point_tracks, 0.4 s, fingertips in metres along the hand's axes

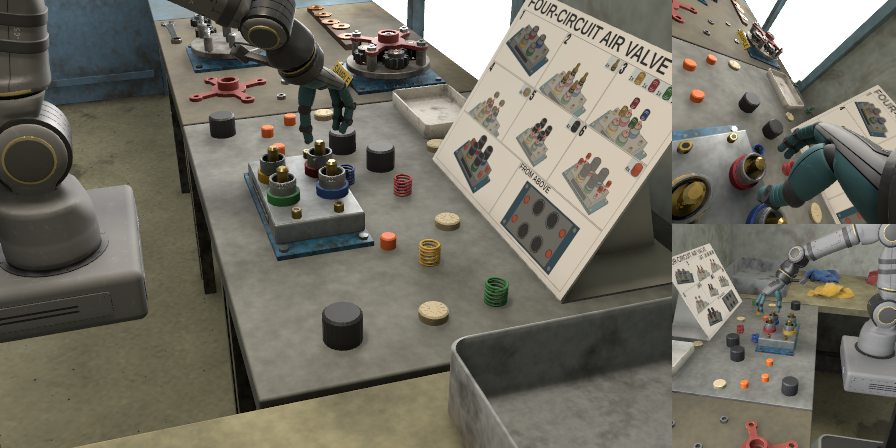R -17 -139 1165, 1 87 49, 72 -35 60, 49, tips 13 9 105, 20 70 106, 6 70 106. Base. Camera 562, -2 -87 -49
0: (322.1, 49.5, 1.106)
1: (306.3, 135.6, 1.144)
2: (340.1, 122.9, 1.186)
3 thumb: (0.013, 0.009, 0.105)
4 index: (0.020, 0.070, 0.106)
5 middle: (0.006, 0.070, 0.106)
base: (0.000, 0.000, 0.000)

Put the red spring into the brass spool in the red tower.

0: (386.6, 63.5, 1.124)
1: (362.9, 143.1, 1.177)
2: (407.8, 139.1, 1.188)
5 middle: (0.005, 0.070, 0.105)
